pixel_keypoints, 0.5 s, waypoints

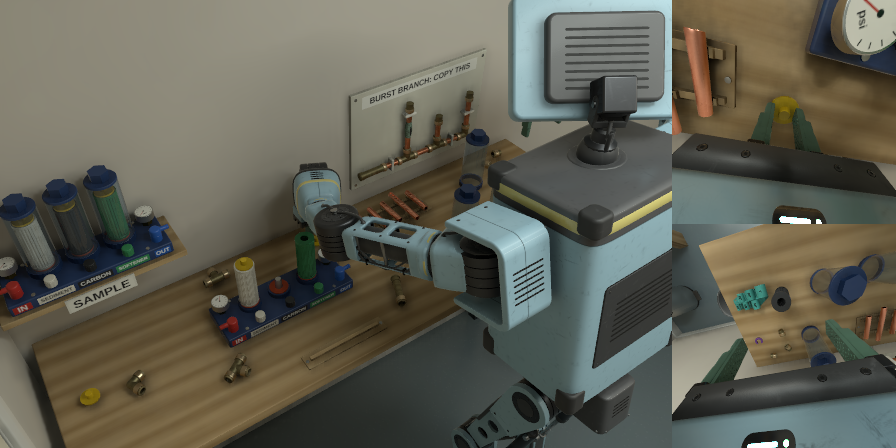R 552 -265 1659, 2 75 66, -84 36 -39, 110. L -54 35 1708, 1 75 66, -85 36 -40, 26. Base. Camera 1190, -2 -74 -67

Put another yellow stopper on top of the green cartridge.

R713291500 L478463495476515498483511492 B500500500
